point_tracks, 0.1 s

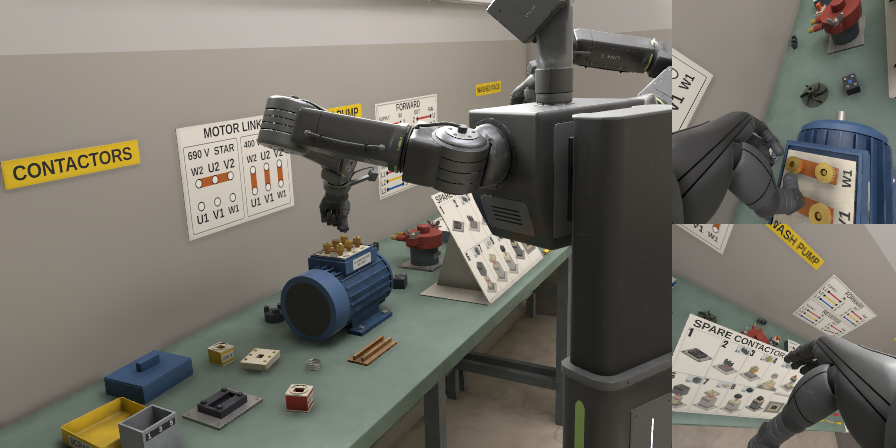R 453 -245 1606, 7 97 23, -50 -17 85, 81, tips 13 -10 103, 18 89 104, 3 90 105, -11 90 102, -24 88 86. L 17 22 1586, 10 99 6, 20 4 -98, 13, tips 14 -21 91, 14 -57 92, 6 -36 62, -9 -34 55, -18 -33 50. Base. Camera 599, -7 -97 -23
0: (523.2, 70.0, 1.578)
1: (539.2, 121.9, 1.563)
2: (508.2, 120.2, 1.648)
3: (0.013, -0.010, 0.103)
4: (0.018, 0.089, 0.104)
5: (0.003, 0.090, 0.105)
6: (-0.011, 0.090, 0.102)
7: (-0.024, 0.088, 0.086)
10: (336.7, 182.0, 1.579)
11: (343.5, 232.7, 1.570)
12: (340.5, 231.9, 1.602)
13: (0.014, -0.021, 0.091)
14: (0.014, -0.057, 0.092)
15: (0.006, -0.036, 0.062)
16: (-0.009, -0.034, 0.055)
17: (-0.018, -0.033, 0.050)
base: (0.000, 0.000, 0.000)

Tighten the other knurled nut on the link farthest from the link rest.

0: (523.4, 70.0, 1.578)
1: (539.4, 121.9, 1.563)
2: (508.4, 120.2, 1.648)
10: (334.1, 182.3, 1.575)
11: (346.4, 232.2, 1.572)
12: (338.7, 232.2, 1.600)
13: (0.015, -0.021, 0.091)
14: (0.014, -0.058, 0.092)
17: (-0.018, -0.033, 0.049)
